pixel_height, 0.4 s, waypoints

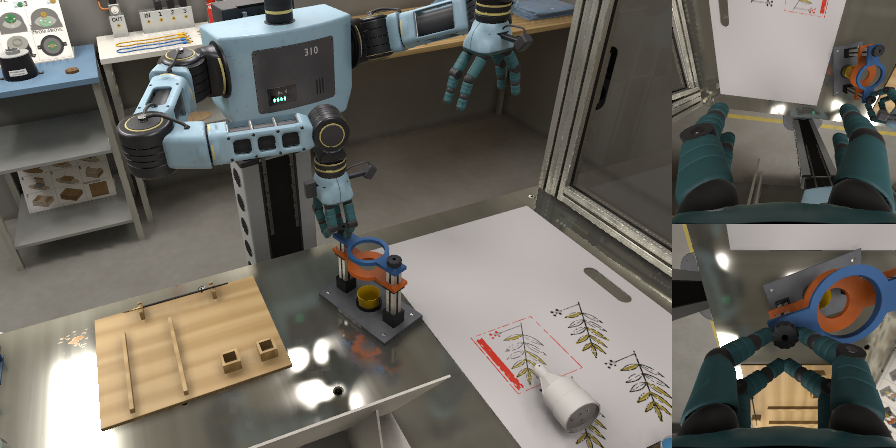R -26 623 876, 2 100 0, 39 0 -92, 20, tips 19 -17 130, 19 19 131, -19 5 126, -19 -5 126. L 260 387 972, 0 100 0, -87 0 -49, 112, tips 19 66 131, 19 -66 131, -19 -66 131, -19 66 131. Base. Camera 794, -2 57 82, 100 4 0

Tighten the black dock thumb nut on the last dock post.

R336223171501631500485t500521491i500465481m500482489r500519488 L482092406500500500500 B500500500
